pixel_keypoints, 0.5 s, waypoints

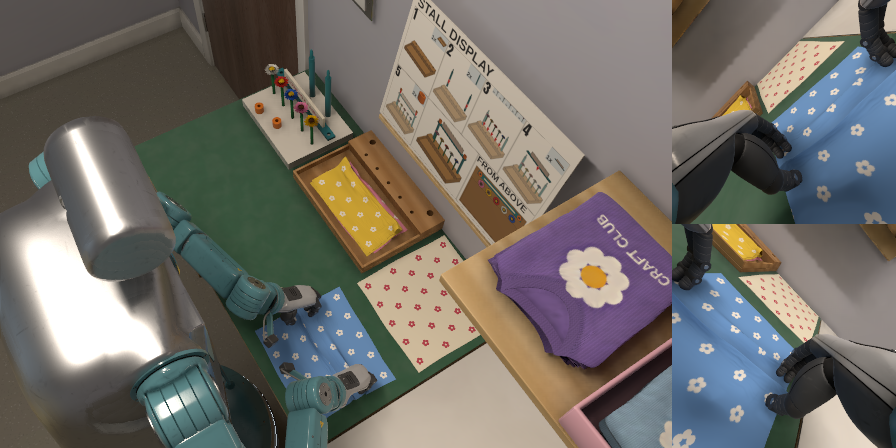R 29 352 1400, -2 51 86, 84 -46 29, 30, tips 15 24 124, 21 68 125, 4 69 125. L -78 205 1485, -2 51 86, -84 46 -29, 30, tips 15 -24 124, 21 -69 125, 4 -69 125. Base. Camera 1399, 2 -51 -86

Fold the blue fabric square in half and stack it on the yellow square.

R515721502502759501523738503t500500500i501502500m500502500 L463603502457643503472630501t501491498i500505499m500502500 B500500500
